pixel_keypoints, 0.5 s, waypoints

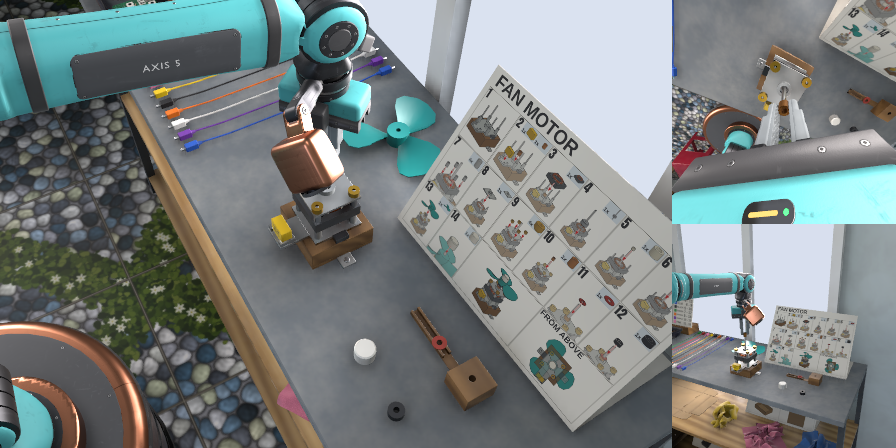R -15 -106 967, 0 58 81, 93 30 -21, 15. Camera 926, 0 -58 -81

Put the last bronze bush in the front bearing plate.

R488306517482396514495401517
